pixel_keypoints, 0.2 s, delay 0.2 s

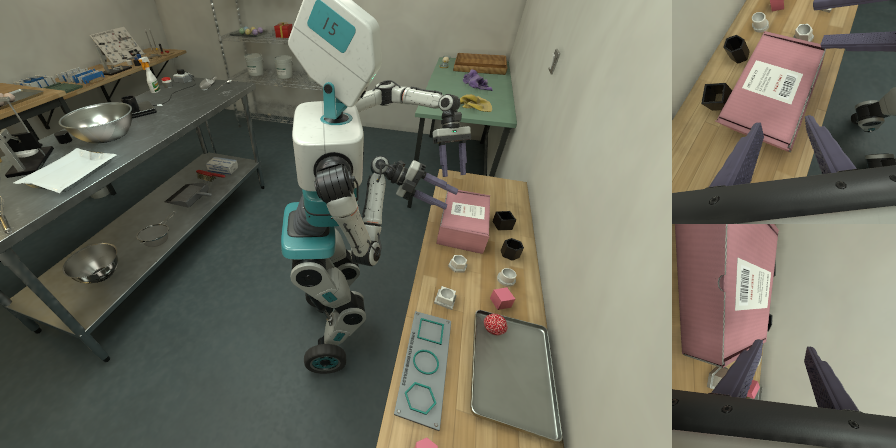R 383 -88 1125, 90 43 -7, 26 -65 -71, 60. L 451 -195 1262, 10 99 10, -99 11 -9, 60. Base. Camera 852, -3 -76 -65

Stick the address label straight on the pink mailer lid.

R579438500 L613368509605417509625414509 B500500500
